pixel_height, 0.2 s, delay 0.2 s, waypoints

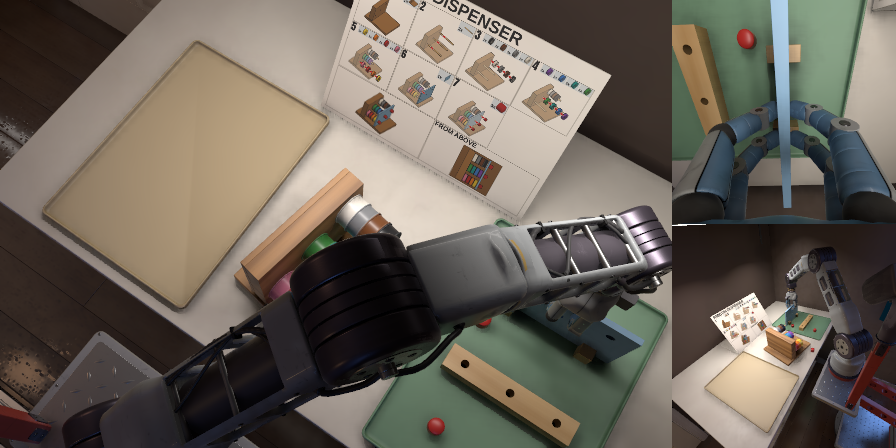R 338 1001 269, 1 100 0, 57 0 82, 5, tips 18 -10 146, 18 11 147, -18 12 146, -18 -10 147. Base. Camera 1124, -1 93 37, 100 1 0

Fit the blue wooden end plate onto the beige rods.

R570304131500500500495t500525486i500465478m500467480r500533478 B500500500
